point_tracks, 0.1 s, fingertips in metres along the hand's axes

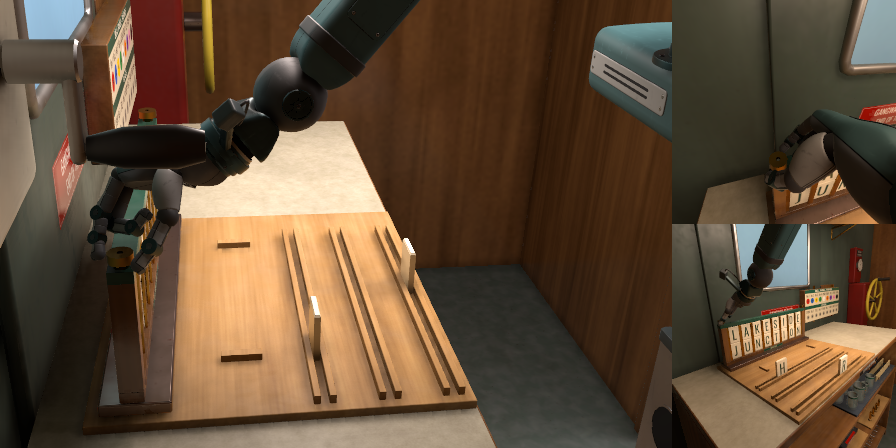R -218 29 831, -31 93 -20, -90 -22 37, 20, tips 15 22 125, 15 72 126, 6 43 73. Base. Camera 597, 3 -90 -43
0: (161.5, 144.3, 0.855)
1: (135.5, 256.9, 0.824)
2: (103.5, 247.4, 0.839)
3 thumb: (0.015, 0.022, 0.125)
4 index: (0.015, 0.072, 0.126)
5 middle: (0.006, 0.043, 0.073)
base: (0.000, 0.000, 0.000)

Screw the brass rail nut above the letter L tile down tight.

0: (125.8, 132.1, 0.816)
1: (137.7, 253.3, 0.827)
2: (99.7, 249.2, 0.832)
5 middle: (0.006, 0.044, 0.074)
